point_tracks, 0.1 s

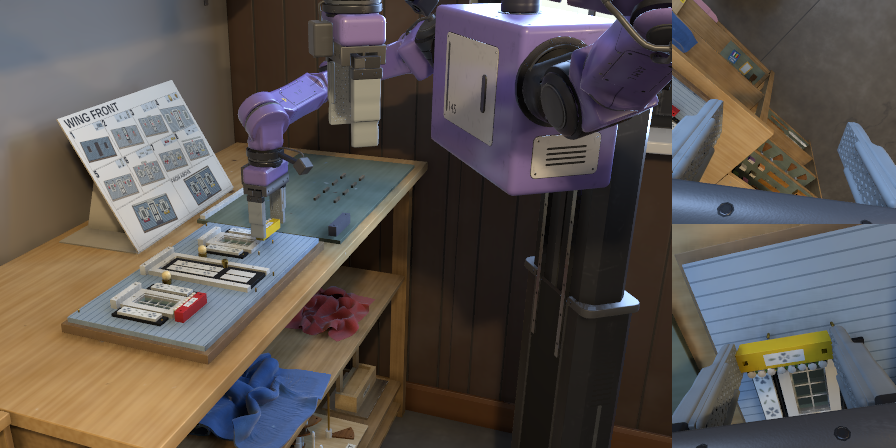R -131 -1 1419, 1 93 38, -38 35 -86, 71. L 18 -114 835, 1 93 37, 24 36 -90, 94. Base. Camera 600, -1 -93 -37
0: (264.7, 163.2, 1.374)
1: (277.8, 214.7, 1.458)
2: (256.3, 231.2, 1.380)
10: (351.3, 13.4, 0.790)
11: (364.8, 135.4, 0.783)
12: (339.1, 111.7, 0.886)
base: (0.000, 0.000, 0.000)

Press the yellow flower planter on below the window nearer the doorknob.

0: (262.6, 172.6, 1.367)
1: (274.1, 224.8, 1.447)
2: (255.2, 239.9, 1.377)
10: (351.2, 13.5, 0.790)
11: (364.8, 135.6, 0.783)
12: (339.0, 111.8, 0.886)
